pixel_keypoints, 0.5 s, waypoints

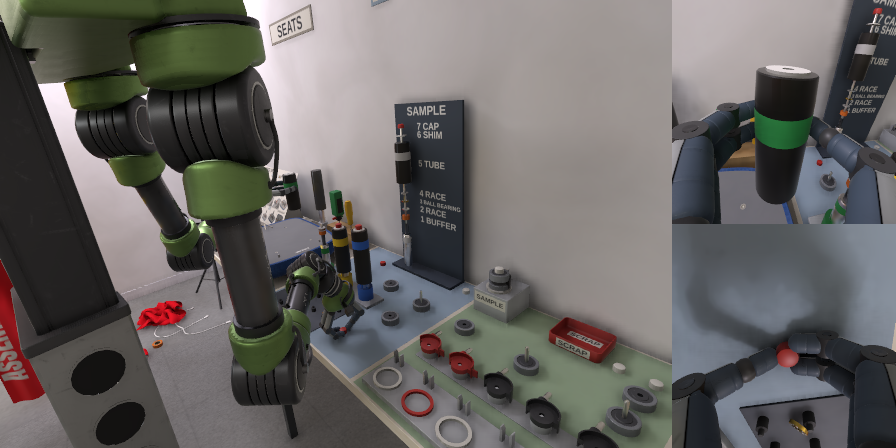R 23 299 998, 15 92 36, -88 29 -38, 8, tips 0 -13 128, 12 12 130, -12 12 130. L -164 -133 1304, 92 -23 31, 36 28 -89, 41, tips 0 28 144, 12 -30 146, -12 -30 146. Base. Camera 624, -12 -93 -34

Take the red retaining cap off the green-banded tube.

R501605500514655503501665497t500491500i500508500m500509500 L421454500455445505452441495t500463483i500535486m500535486 B500500500
